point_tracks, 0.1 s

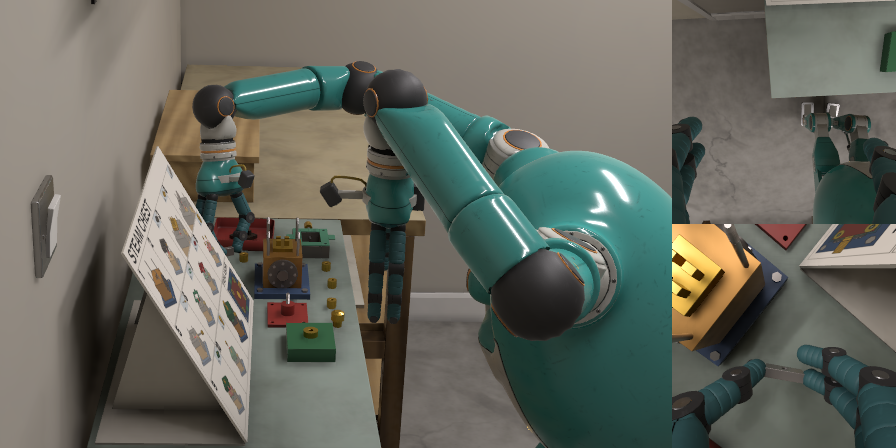R -185 37 1883, 7 99 15, -70 15 -69, 26, tips 0 -23 145, 12 19 146, -12 22 147. L 59 74 1385, -4 93 37, 4 -37 93, 126, tips 0 75 145, 12 -74 147, -12 -74 147. Camera 792, 4 -93 -36
0: (219.2, 174.3, 1.865)
1: (235.7, 242.8, 1.899)
2: (214.4, 247.5, 1.867)
3: (0.000, -0.023, 0.145)
4: (0.012, 0.019, 0.146)
5: (-0.012, 0.022, 0.147)
10: (388.8, 191.8, 1.341)
11: (383.0, 259.2, 1.453)
12: (383.1, 308.8, 1.317)
13: (0.000, 0.075, 0.145)
14: (0.012, -0.074, 0.147)
15: (-0.012, -0.074, 0.147)

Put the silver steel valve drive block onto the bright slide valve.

0: (233.5, 148.2, 1.846)
1: (245.1, 219.0, 1.874)
2: (229.7, 221.3, 1.855)
3: (0.000, -0.020, 0.145)
5: (-0.012, 0.016, 0.145)
10: (389.3, 191.9, 1.340)
11: (383.4, 259.3, 1.453)
12: (383.6, 308.9, 1.317)
